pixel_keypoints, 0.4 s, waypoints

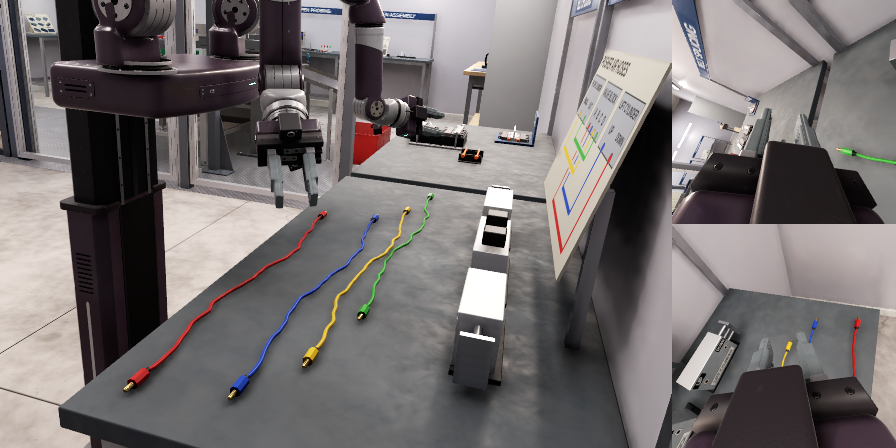R -56 -40 791, 15 83 -55, -98 7 -16, 36. L 264 -258 1477, 83 9 55, -3 99 -12, 36. Base. Camera 449, 6 -94 -34

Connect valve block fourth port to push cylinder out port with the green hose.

R480383532502478533463479541 L575346504602377516596351525 B500500500
